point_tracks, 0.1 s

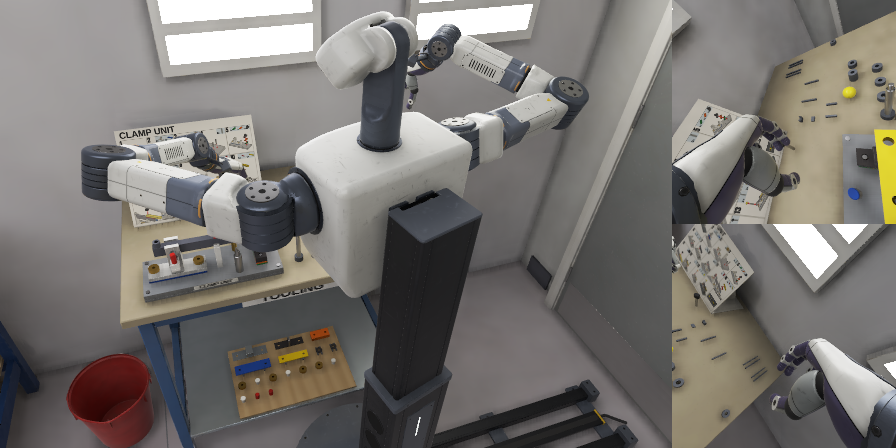R 191 -353 1430, -1 77 64, -68 -47 56, 36, tips 15 21 124, 24 72 125, 6 72 125, -10 40 66, -22 39 59. L -296 -90 1438, -2 77 64, -59 51 -63, 43, tips 15 -17 125, 23 -75 126, 6 -75 125, -10 -40 66, -21 -39 60. Base. Camera 1015, 2 -77 -63
0: (405.5, 59.7, 1.353)
1: (408.7, 103.7, 1.414)
2: (394.1, 97.3, 1.446)
3: (0.015, 0.021, 0.124)
4: (0.024, 0.072, 0.125)
5: (0.006, 0.072, 0.125)
6: (-0.010, 0.040, 0.066)
7: (-0.022, 0.039, 0.059)
10: (227.8, 156.6, 1.361)
11: (225.0, 197.1, 1.418)
12: (240.5, 187.0, 1.457)
13: (0.015, -0.017, 0.125)
14: (0.023, -0.075, 0.126)
15: (0.006, -0.075, 0.125)
16: (-0.010, -0.040, 0.066)
17: (-0.021, -0.039, 0.060)
base: (0.000, 0.000, 0.000)

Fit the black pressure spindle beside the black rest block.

0: (405.5, 59.7, 1.354)
1: (408.7, 103.7, 1.415)
2: (394.0, 97.3, 1.446)
5: (0.007, 0.072, 0.125)
7: (-0.021, 0.039, 0.059)
10: (234.8, 151.4, 1.411)
11: (232.5, 190.9, 1.468)
12: (245.9, 180.9, 1.508)
14: (0.023, -0.073, 0.125)
15: (0.006, -0.074, 0.125)
